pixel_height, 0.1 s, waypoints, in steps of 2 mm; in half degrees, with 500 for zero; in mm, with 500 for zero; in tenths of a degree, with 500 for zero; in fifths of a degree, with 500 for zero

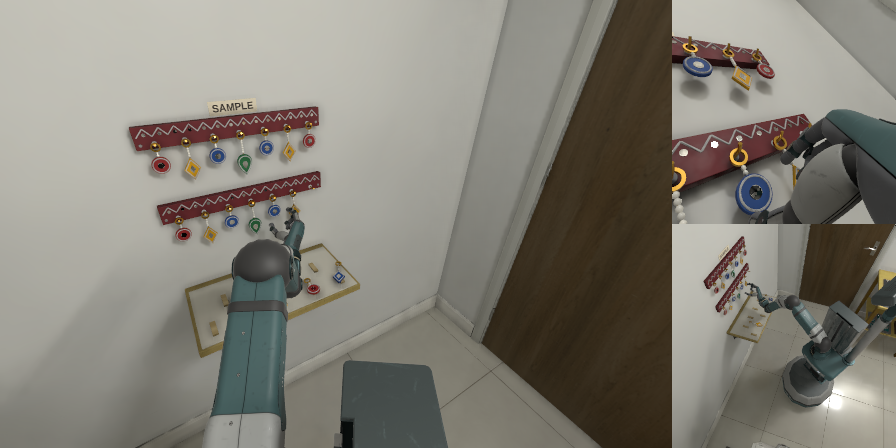R -180 500 843, -59 -10 80, 71 -53 46, 38, tips 16 10 125, 15 83 125, 6 43 74. Base. Head -86 32. Camera 1511, 0 53 85, 100 0 0

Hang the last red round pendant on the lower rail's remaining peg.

R288228497466509483501t500500500i500501500m500500501 B500500500 E501500
